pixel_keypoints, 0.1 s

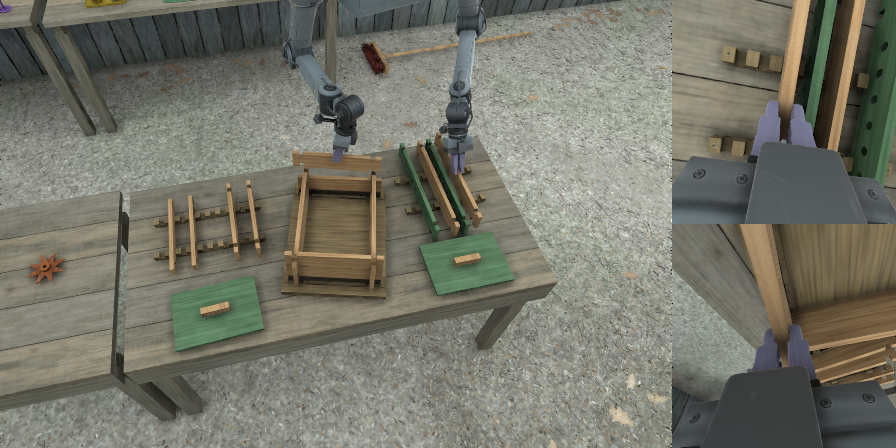R 3 -227 1569, -18 55 81, -10 81 -57, 14. L 441 -197 1704, 11 90 43, -98 18 -13, 14. Base. Camera 1390, 0 -57 -82

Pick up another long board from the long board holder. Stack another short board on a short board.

R510361507503396505504403510 L620370500617418500622417499 B500500500
